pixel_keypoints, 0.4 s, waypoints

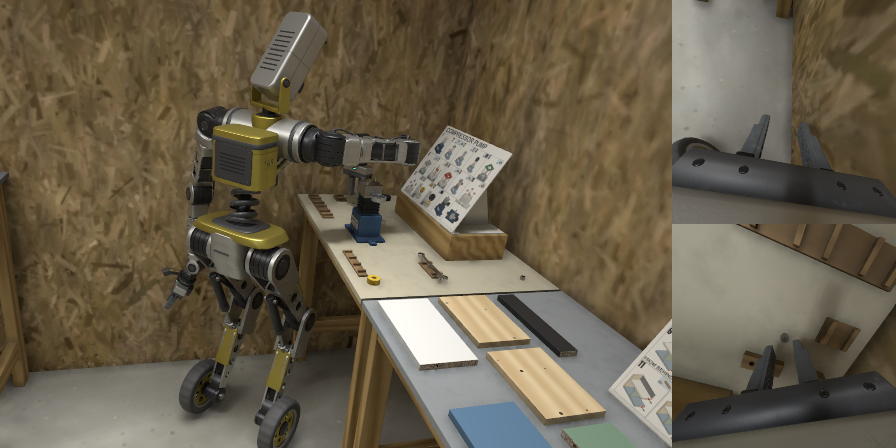R 75 -120 1961, -10 92 37, -75 -32 59, 26. L -664 312 1978, -60 73 31, -8 -45 89, 40. Base. Camera 1448, 11 -92 -36

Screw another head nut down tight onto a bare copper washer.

R521423508521470508513465507 L349584500335609500332622500 B500500500
